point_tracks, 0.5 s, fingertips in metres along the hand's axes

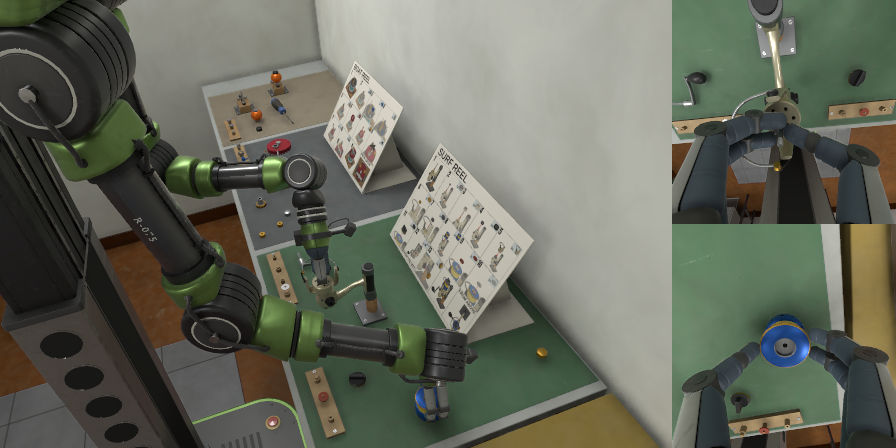R 181 333 992, 11 77 62, 14 61 -78, 52, tips 0 -35 146, 12 35 147, -12 34 147. L -30 114 1110, 10 77 62, 11 61 -78, 1, tips 0 8 129, 12 -6 130, -12 -14 130. Base. Camera 1725, -10 -77 -62
0: (428.5, 357.1, 0.917)
1: (423.1, 379.1, 1.020)
2: (433.7, 411.7, 0.963)
3 thumb: (0.000, -0.035, 0.146)
4 index: (0.012, 0.035, 0.147)
5 middle: (-0.012, 0.034, 0.147)
10: (314.0, 233.4, 1.035)
11: (321.6, 279.0, 1.102)
12: (320.7, 272.1, 1.119)
13 thumb: (0.000, 0.008, 0.129)
14 index: (0.012, -0.006, 0.130)
15 middle: (-0.012, -0.014, 0.130)
base: (0.000, 0.000, 0.000)

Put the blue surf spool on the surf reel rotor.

0: (428.5, 357.1, 0.917)
1: (424.3, 382.9, 1.013)
2: (432.3, 407.5, 0.970)
3 thumb: (0.000, -0.025, 0.144)
4 index: (0.012, 0.027, 0.146)
5 middle: (-0.012, 0.028, 0.146)
10: (313.8, 233.9, 1.037)
11: (321.5, 279.2, 1.104)
12: (320.6, 272.8, 1.119)
13 thumb: (0.000, 0.005, 0.126)
14 index: (0.012, -0.007, 0.131)
15 middle: (-0.012, -0.009, 0.128)
